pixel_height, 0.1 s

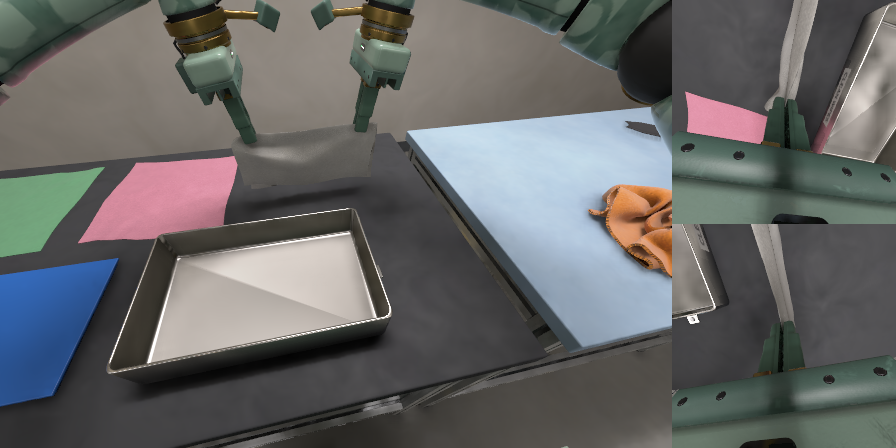R 43 195 416, -17 98 -4, -21 0 98, 2. L -142 195 377, 15 99 4, 22 1 -98, 2. Base. Camera 344, 0 74 68, 100 0 0

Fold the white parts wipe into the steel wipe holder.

R358123148500500500498 L245133149500500500498 B500500500
